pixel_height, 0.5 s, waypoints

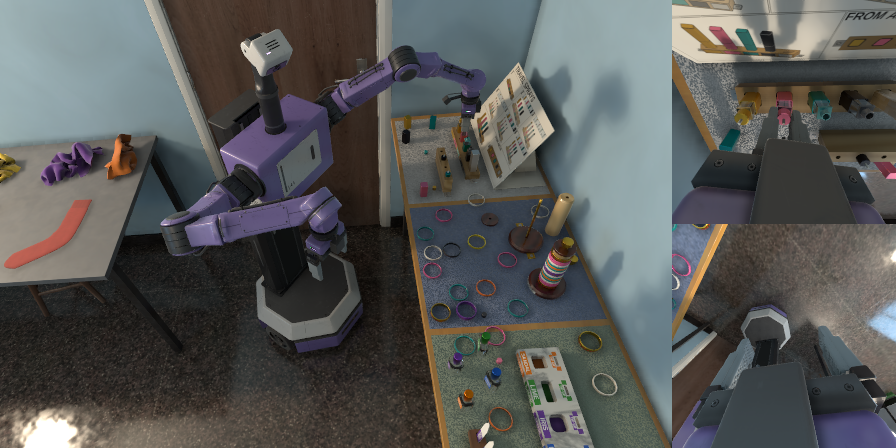R -99 950 670, 0 100 0, -59 0 -81, 94. L 416 1167 1444, 0 100 0, -19 0 -98, 19. Base. Camera 1263, -7 77 64, 100 9 0

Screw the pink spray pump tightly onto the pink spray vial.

R329260313 L464125095500654500494 B500500500
